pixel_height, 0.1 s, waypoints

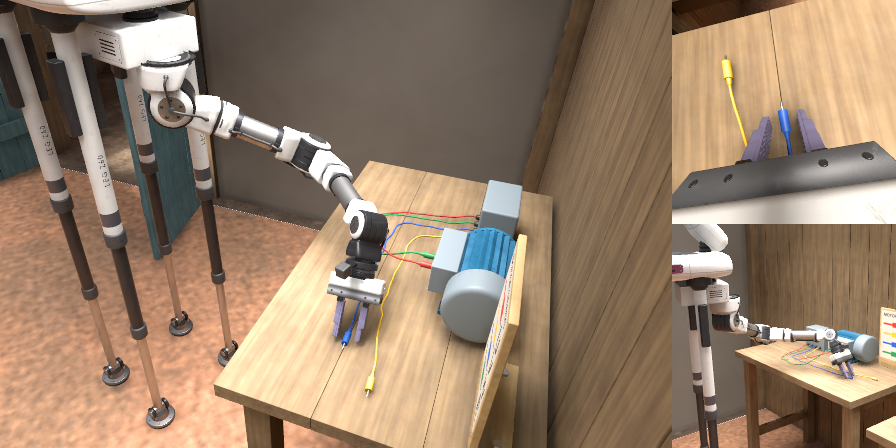R 51 777 735, -17 82 -55, -95 0 30, 36. Base. Camera 795, 2 57 82, 100 -3 0

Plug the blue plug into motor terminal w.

R347333017500499500500 B500500500
